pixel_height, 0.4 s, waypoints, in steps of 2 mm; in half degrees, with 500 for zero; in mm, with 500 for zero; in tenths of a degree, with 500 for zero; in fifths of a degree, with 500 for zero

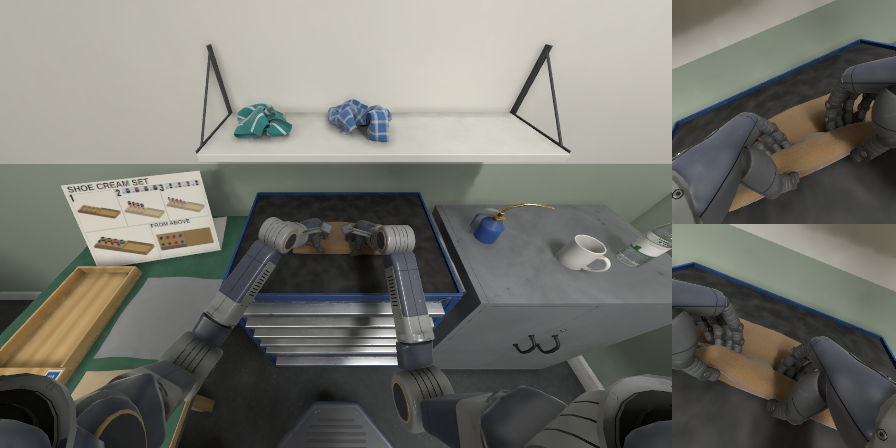R 55 567 455, -33 94 8, 5 -7 100, 38, tips 15 16 125, 21 68 126, 4 71 125, -13 70 121, -28 65 109. L -40 566 461, 34 94 5, -5 7 -100, 33, tips 15 -21 125, 21 -68 125, 4 -70 126, -12 -65 122, -27 -70 109. Base. Head 0 46. Camera 1548, 0 72 70, 100 0 0

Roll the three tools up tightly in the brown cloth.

R352244490500500500484t501515498i499493498m500496499r500499500l500500500 L323243491500500500482t500499500i500509499m500509499r500510499l500508500 B500500500
